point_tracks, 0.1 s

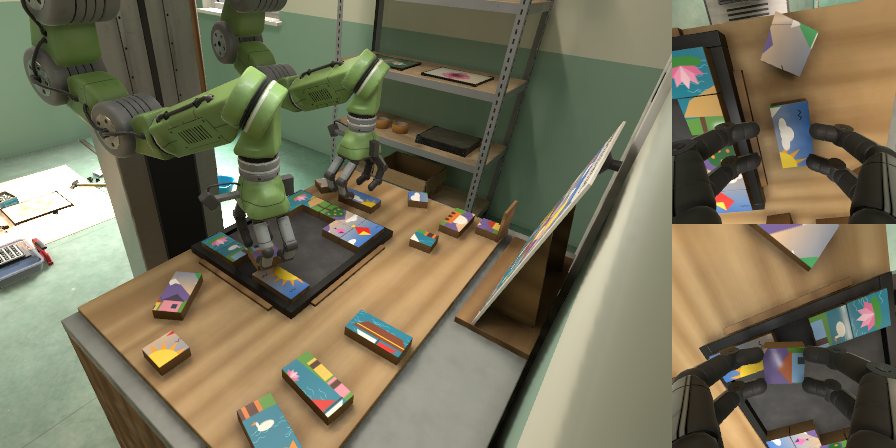R -120 49 669, -4 84 55, -52 -49 70, 38, tips 18 -27 131, 18 27 130, -18 27 130, -18 -26 130. L 43 -72 891, -6 84 55, 73 -34 59, 48, tips 18 32 130, 18 -32 130, -18 -32 130, -18 32 130. Base. Camera 1323, 5 -83 -55
0: (259.9, 189.5, 0.603)
1: (271.1, 261.7, 0.648)
2: (257.5, 243.3, 0.689)
3: (0.018, -0.027, 0.131)
4: (0.018, 0.027, 0.130)
5: (-0.018, 0.027, 0.130)
6: (-0.018, -0.026, 0.130)
10: (358.8, 140.6, 0.825)
11: (364.3, 186.9, 0.911)
12: (343.2, 195.7, 0.871)
13: (0.018, 0.032, 0.130)
14: (0.018, -0.032, 0.130)
15: (-0.018, -0.032, 0.130)
16: (-0.018, 0.032, 0.130)
base: (0.000, 0.000, 0.000)

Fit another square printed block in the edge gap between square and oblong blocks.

0: (247.2, 190.2, 0.606)
1: (260.6, 257.7, 0.661)
2: (244.2, 246.6, 0.684)
3: (0.018, -0.022, 0.129)
4: (0.018, 0.019, 0.127)
5: (-0.018, 0.019, 0.127)
6: (-0.018, -0.019, 0.128)
10: (363.0, 142.4, 0.832)
11: (366.6, 187.1, 0.922)
12: (349.6, 197.9, 0.876)
14: (0.018, -0.031, 0.130)
15: (-0.018, -0.032, 0.131)
